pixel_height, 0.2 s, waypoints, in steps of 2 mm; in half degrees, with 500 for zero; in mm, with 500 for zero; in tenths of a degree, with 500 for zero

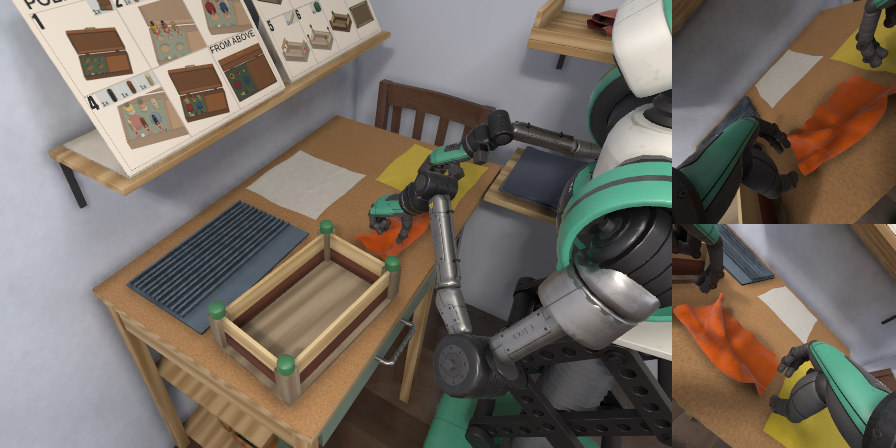R 259 699 963, -4 100 3, -91 -5 40, 36, tips 15 21 124, 24 72 125, 6 72 125, -10 40 66, -21 39 59. L 124 703 789, 0 100 0, 69 0 -72, 35, tips 15 -22 124, 24 -72 125, 6 -72 125, -10 -40 66, -21 -39 59. Base. Camera 1585, 0 65 76, 100 0 0

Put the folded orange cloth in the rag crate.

R435189440505500505499t500500500i500500500m500500500r500500500l501500500 L390234438504500506501t500500500i500500500m500500500r500500500l500500499 B501501500
